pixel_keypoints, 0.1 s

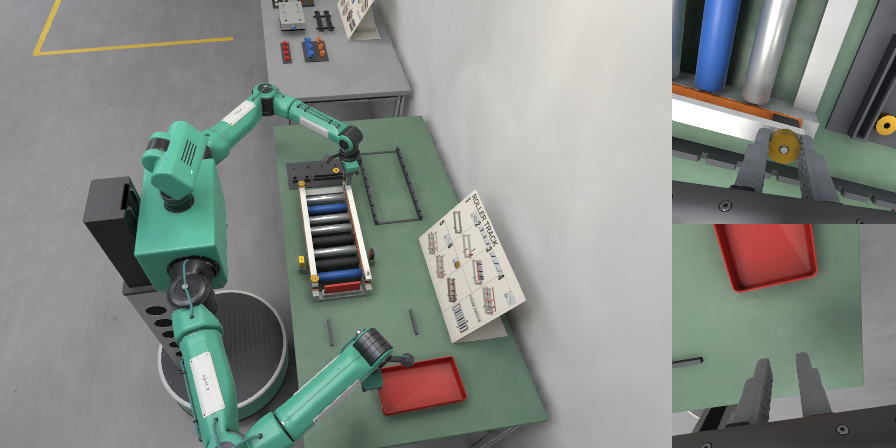R 77 407 1151, -3 60 80, 15 79 -59, 22. L 44 -176 1703, -3 61 80, -26 -77 58, 25. Base. Camera 1350, 3 -61 -80

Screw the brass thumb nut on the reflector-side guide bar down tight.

R532704500 L512398500511430496510435504 B500500500
